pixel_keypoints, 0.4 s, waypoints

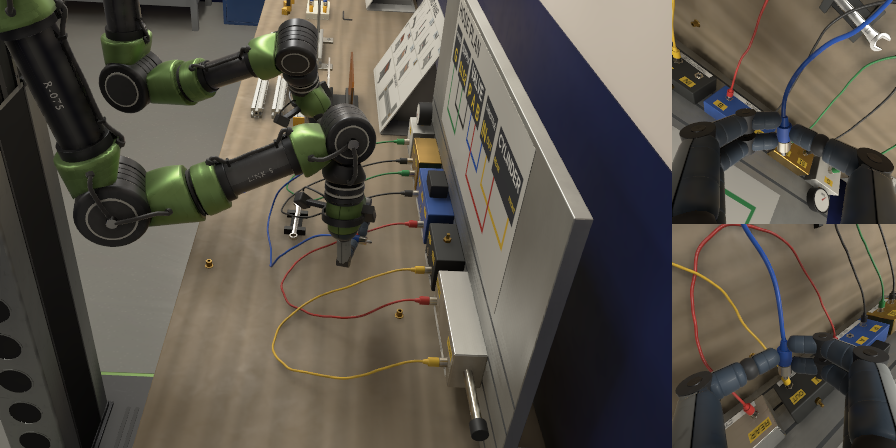R 32 28 1145, 15 42 89, 24 -89 38, 7, tips 0 -12 128, 12 12 130, -12 13 130. L 4 -144 1330, 45 80 39, -40 -21 89, 7, tips 0 13 128, 12 -11 130, -12 -12 131. Base. Camera 826, 5 -81 -58

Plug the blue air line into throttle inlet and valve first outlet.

R542459556538530541538516542t500505497i500495497m500496498 L523353495527440491529445495t500495498i500504498m500506497 B500500500
